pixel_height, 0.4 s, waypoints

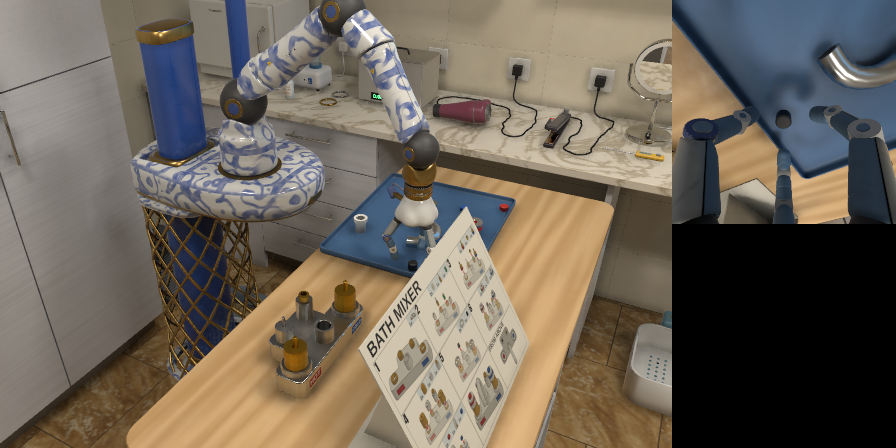R 161 764 1137, -1 100 0, 100 1 2, 65, tips 0 -40 147, 35 20 147, -35 20 147. Base. Camera 810, -1 52 86, 100 2 0

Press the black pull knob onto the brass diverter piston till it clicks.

R413253044500500500492t500506500i495497500m506497500 B500500500
